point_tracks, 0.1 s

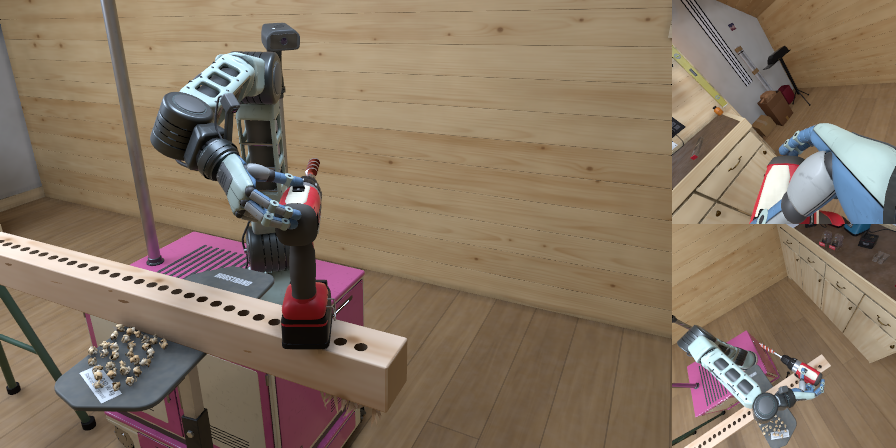R -61 -32 792, 92 32 21, -3 62 -78, 74, tips 13 -9 104, 20 76 105, 6 79 105, -9 33 56, -18 33 50. Camera 1446, -4 -92 -39
0: (211.5, 172.3, 0.766)
1: (295.5, 182.3, 0.828)
2: (289.3, 220.9, 0.755)
3: (0.013, -0.009, 0.104)
4: (0.020, 0.076, 0.105)
5: (0.006, 0.079, 0.105)
6: (-0.009, 0.033, 0.056)
7: (-0.018, 0.033, 0.050)

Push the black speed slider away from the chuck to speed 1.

0: (210.7, 172.0, 0.764)
1: (294.0, 188.2, 0.814)
2: (289.8, 214.1, 0.765)
3: (0.013, 0.016, 0.106)
4: (0.019, 0.067, 0.105)
5: (0.005, 0.071, 0.104)
6: (-0.009, 0.033, 0.053)
7: (-0.018, 0.033, 0.048)
